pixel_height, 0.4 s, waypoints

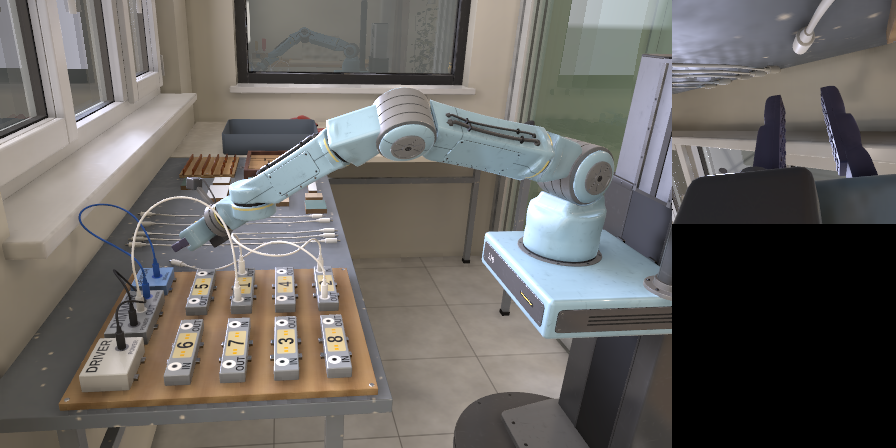R -303 448 1013, -78 58 25, -30 1 -96, 26. Camera 500, 1 37 93, 100 -2 0

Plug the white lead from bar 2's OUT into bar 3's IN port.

R186242046500500500500
